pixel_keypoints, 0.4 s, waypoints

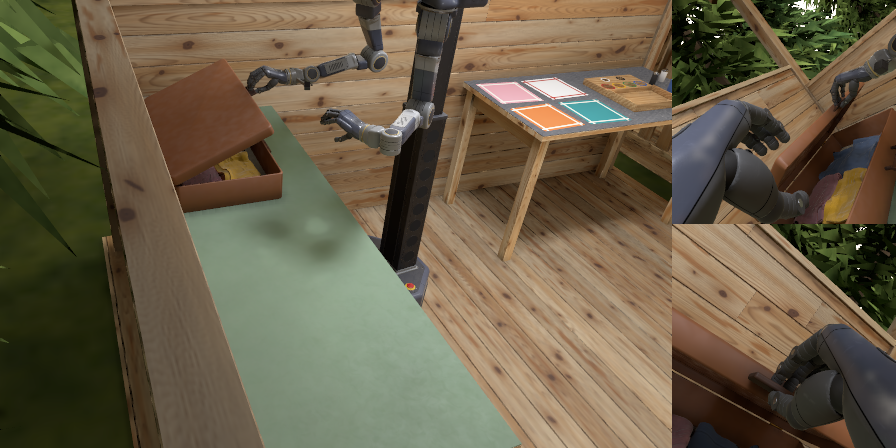R -315 -510 2186, -78 62 5, -49 -55 -68, 4, tips 16 37 124, 21 56 125, 3 56 126, -11 56 121, -27 53 109. L -10 -314 1906, -66 21 72, 44 88 15, 55, tips 15 -12 124, 21 -82 125, 4 -82 125, -12 -82 121, -27 -81 111. Base. Camera 1165, 9 -81 -58

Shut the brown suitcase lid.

R445280513422310509419306513t499519492i500492497m500497499r500500500l500500500 L521339500502375501490340500t500500500i500500500m500500500r499500500l499497498 B500500500
